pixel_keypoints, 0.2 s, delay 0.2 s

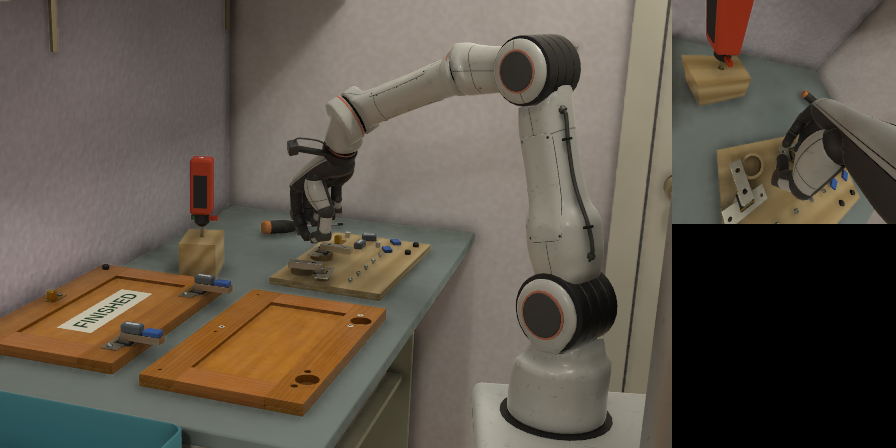R -47 37 1877, 1 98 18, -45 -16 88, 5, tips 24 48 154, 25 86 157, 9 62 105, -14 57 94, -31 56 85. Camera 1391, 3 -96 -26

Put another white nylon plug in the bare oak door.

R493422550498509549493508546t500500500i500500500m500499501r500500500l500500500
